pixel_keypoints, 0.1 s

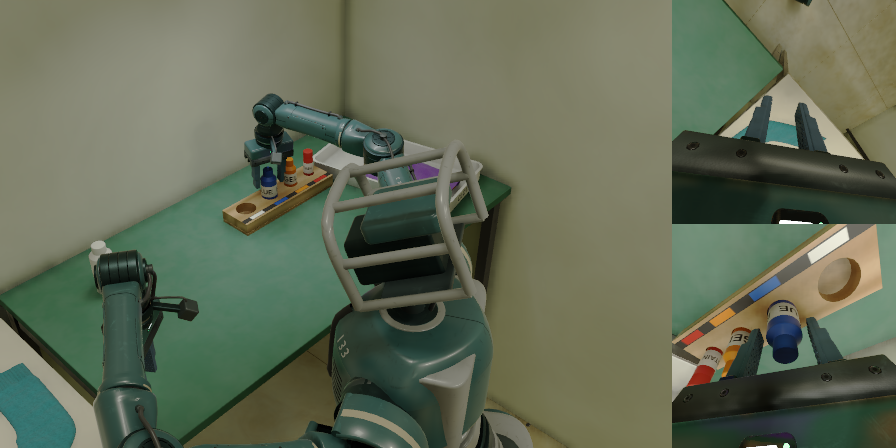R -168 -111 1834, -7 72 69, -88 28 -39, 54. L -300 237 1159, 0 80 60, -14 59 -79, 30. Base. Camera 1073, -1 -81 -59

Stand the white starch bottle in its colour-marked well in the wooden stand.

R431350483449403486412417481 L297640500 B500500500
